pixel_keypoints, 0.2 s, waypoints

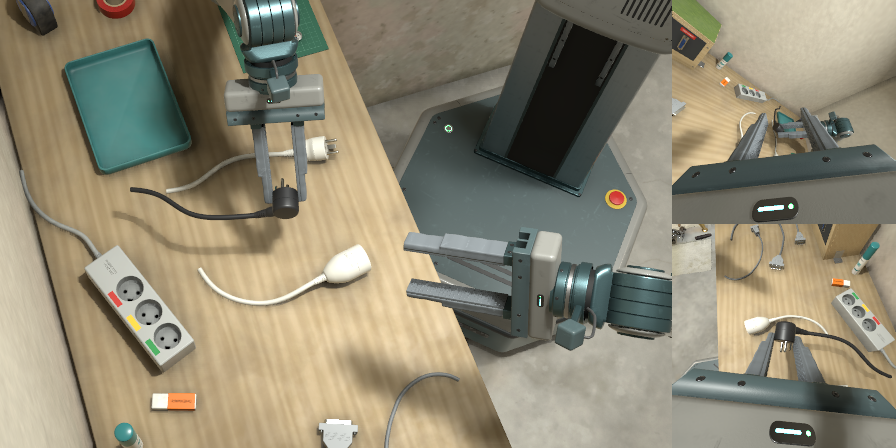R -71 -46 1387, 7 84 54, -100 6 2, 35. L 97 50 1180, -94 -14 32, -9 -78 -61, 62. Camera 1396, 4 -40 -91

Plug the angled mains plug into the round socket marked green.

R429341474459461464444465464 L677584500
